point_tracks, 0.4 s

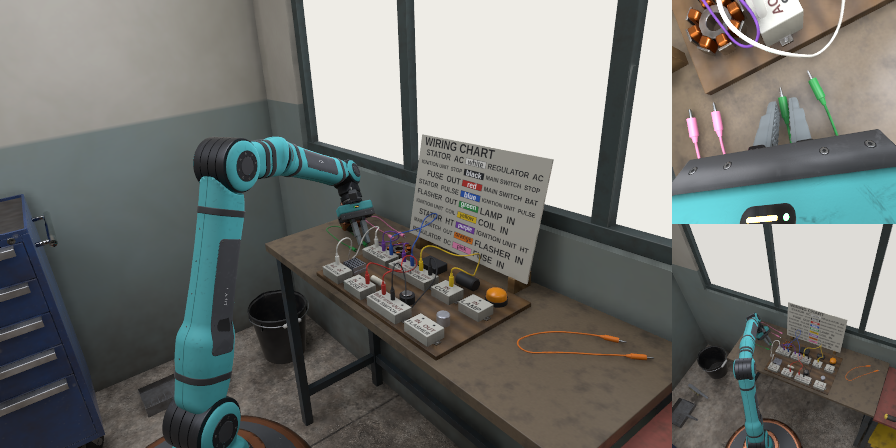R 87 52 1507, 26 95 -19, -94 21 -27, 14. Base. Camera 658, -10 -92 -39
0: (352.3, 203.8, 1.530)
1: (367.6, 238.3, 1.511)
2: (357.6, 240.7, 1.502)
base: (0.000, 0.000, 0.000)

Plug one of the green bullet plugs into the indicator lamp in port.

0: (351.7, 200.3, 1.526)
1: (365.0, 235.3, 1.506)
2: (359.1, 236.7, 1.501)
